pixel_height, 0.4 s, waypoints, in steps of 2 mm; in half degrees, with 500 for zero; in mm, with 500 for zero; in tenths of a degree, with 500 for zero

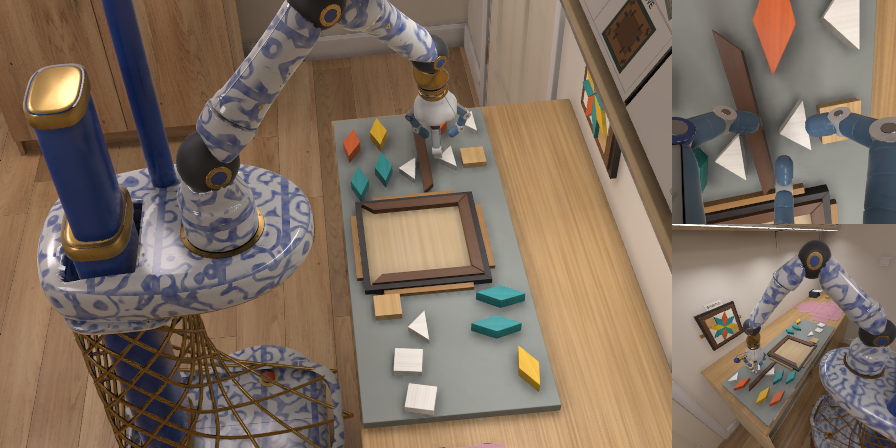R 124 1366 1579, 9 99 12, 81 0 -59, 45, tips 0 -33 135, 26 15 133, -25 15 133. Base. Camera 2230, -5 71 70, 100 7 0

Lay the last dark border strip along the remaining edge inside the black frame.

R426145424485431505492t500505498i496498499m503498499 B500500500
